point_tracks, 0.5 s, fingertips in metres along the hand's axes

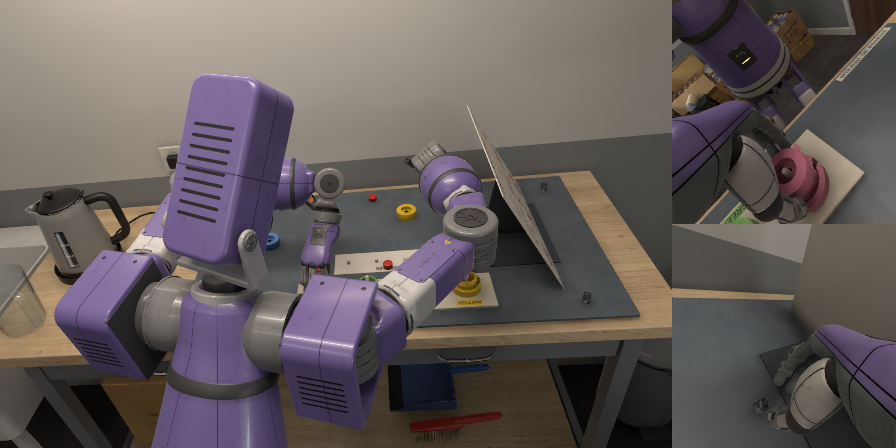R 319 -36 1306, 13 79 60, 84 -41 36, 24, tips 15 27 124, 24 66 125, 6 66 125, -10 40 66. L -38 128 1155, 12 79 60, 34 -60 72, 57, tips 15 -10 124, 24 -82 125, 6 -83 125, -10 -41 61. Base. Camera 855, -12 -79 -59
0: (460.2, 169.1, 1.235)
1: (452.8, 212.6, 1.298)
2: (465.6, 205.7, 1.314)
3 thumb: (0.015, 0.027, 0.124)
4 index: (0.024, 0.066, 0.125)
5 middle: (0.006, 0.066, 0.125)
6 ring: (-0.010, 0.040, 0.066)
10: (310.1, 238.6, 1.083)
11: (324.2, 267.9, 1.183)
12: (311.9, 291.2, 1.128)
13 thumb: (0.015, -0.010, 0.124)
14 index: (0.024, -0.082, 0.125)
15 middle: (0.006, -0.083, 0.125)
16 ring: (-0.010, -0.041, 0.061)
base: (0.000, 0.000, 0.000)

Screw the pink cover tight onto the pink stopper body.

0: (460.1, 169.2, 1.234)
1: (452.8, 212.6, 1.298)
2: (465.6, 205.7, 1.314)
6 ring: (-0.010, 0.040, 0.065)
10: (310.0, 238.4, 1.083)
11: (307.3, 271.7, 1.180)
12: (329.2, 286.9, 1.131)
13 thumb: (0.015, -0.011, 0.124)
14 index: (0.024, -0.083, 0.125)
16 ring: (-0.010, -0.040, 0.066)
